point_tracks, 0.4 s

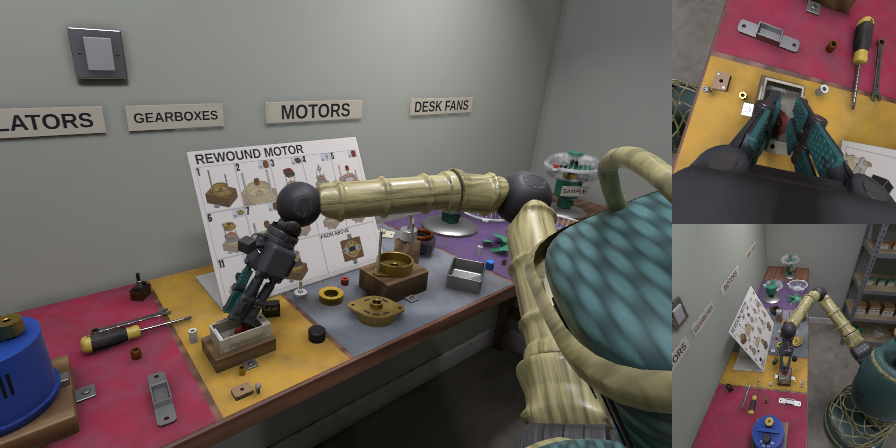R -181 164 771, -48 87 2, -53 -31 79, 18. Camera 518, 2 -93 -35
0: (270.4, 254.1, 0.768)
1: (243.8, 313.7, 0.755)
2: (236.8, 304.1, 0.786)

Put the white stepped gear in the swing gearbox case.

0: (291.3, 237.7, 0.791)
1: (259.5, 290.4, 0.795)
2: (259.2, 279.8, 0.834)
